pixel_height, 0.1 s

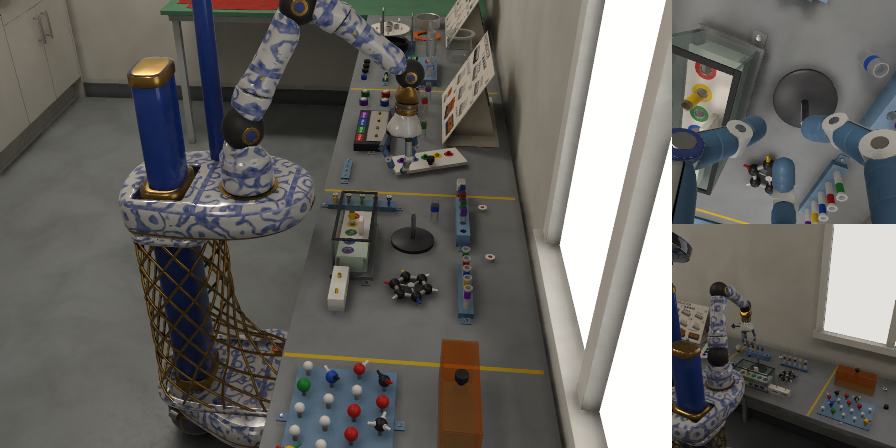R 159 961 1739, -7 99 -8, 96 4 -28, 31, tips 0 -23 147, 20 12 147, -21 12 146. Base. Camera 1173, -1 55 83, 100 1 0

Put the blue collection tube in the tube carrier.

R419163200506457500501t500500500i499500500m499500500 B500500500
